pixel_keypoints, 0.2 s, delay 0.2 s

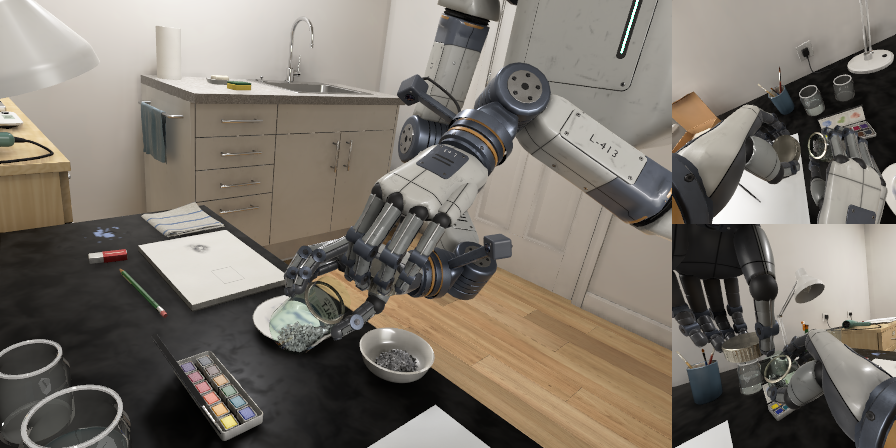R -18 88 503, -65 56 -52, -67 -74 4, 49, tips 16 14 124, 20 76 125, 3 80 126, -12 79 121, -28 72 109. L 37 43 458, -37 88 31, 58 -4 82, 41, tips 16 -17 125, 21 -72 125, 5 -74 126, -13 -66 121, -28 -69 109. Camera 401, 11 -93 -36

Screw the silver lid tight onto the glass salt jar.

R541533507496648478460596496t502542487i499477495m501485497r500496499l500500500 L549392527513548516489559540t501461488i500521494m500514495r501504499l500500500
